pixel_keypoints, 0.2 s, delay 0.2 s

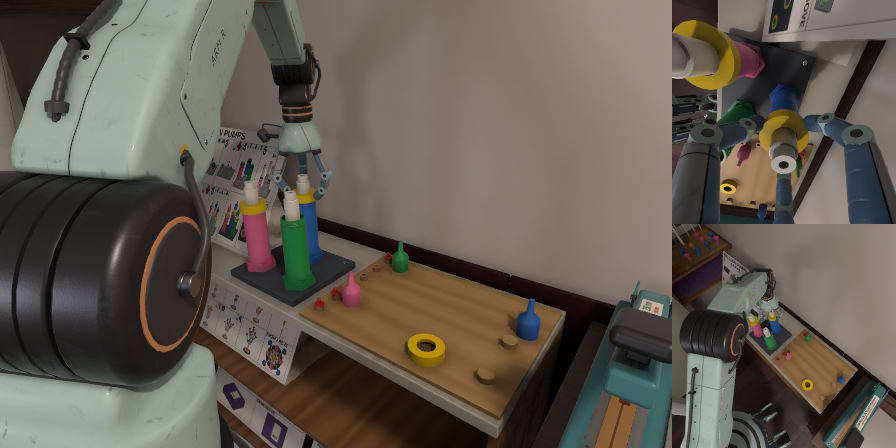R -68 -68 864, 4 92 40, 84 -25 48, 49, tips 0 -33 146, 28 17 146, -28 16 145. Base. Camera 448, -5 -92 -40

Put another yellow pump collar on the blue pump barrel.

R461367501456450530479453473t500521492i474484487m524486489 B500500500
